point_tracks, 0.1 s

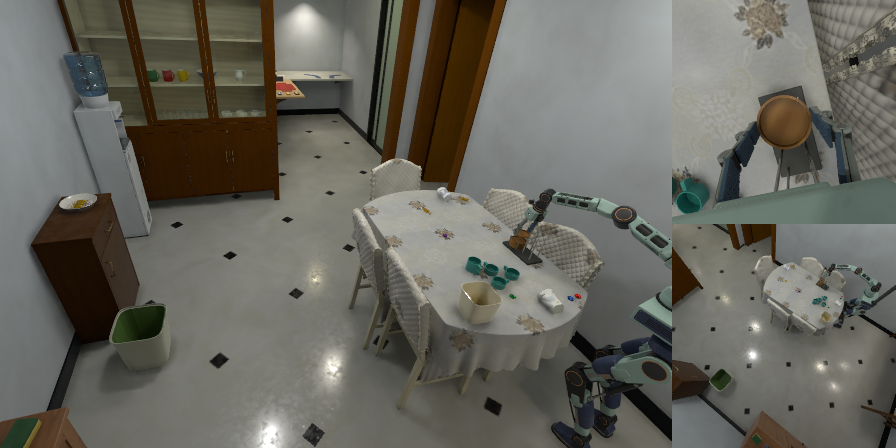R 1116 45 2125, -12 71 70, 96 -11 28, 87. Base. Camera 2031, 6 -83 -55
0: (532.0, 216.2, 2.041)
1: (514.5, 231.6, 2.110)
2: (529.0, 229.6, 2.140)
base: (0.000, 0.000, 0.000)

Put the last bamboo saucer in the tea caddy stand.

0: (530.7, 218.8, 2.050)
1: (513.7, 234.0, 2.119)
2: (527.4, 232.1, 2.147)
